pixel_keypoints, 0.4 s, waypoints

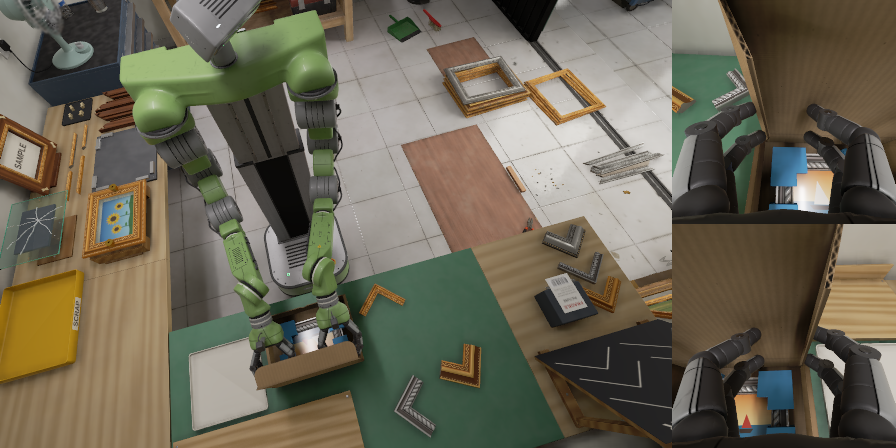R -165 420 929, 26 96 13, -96 27 -5, 53, tips 18 -33 146, 18 37 147, -18 32 147, -18 -33 147. L 21 366 939, 27 95 13, -96 28 -6, 55, tips 18 33 146, 18 -38 147, -18 -29 146, -18 33 147. Base. Camera 1162, -8 -45 -89

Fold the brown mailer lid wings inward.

R430661500452714500432724501t500500500i500486498m500497499r500500500 L494631499496694500515685499t500501500i500520497m500497500r500500500 B500500500
